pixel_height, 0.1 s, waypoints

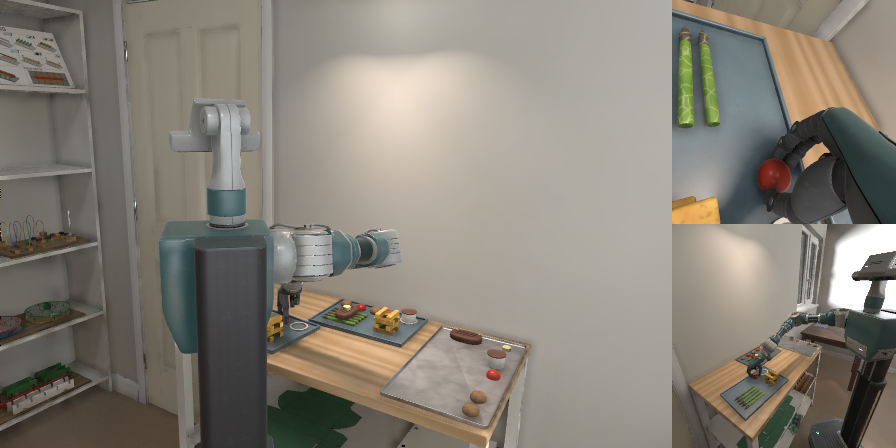R -155 666 1550, -2 100 -2, -25 2 97, 27, tips 15 25 125, 24 67 126, 6 67 125, -10 41 61, -21 40 56. Base. Camera 691, 1 22 98, 100 -3 0

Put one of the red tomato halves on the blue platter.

R283317021500500500486t500504499i499498499m500500500r500500501l500500500 B500500500
